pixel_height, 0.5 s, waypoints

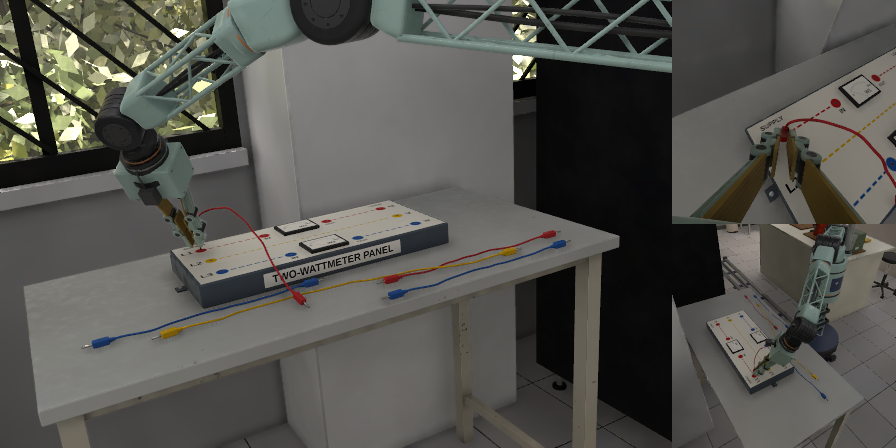R -349 427 1369, 14 84 53, 97 -1 -24, 11. Camera 521, -3 30 95, 100 9 0

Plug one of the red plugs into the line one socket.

R194240080498500501489
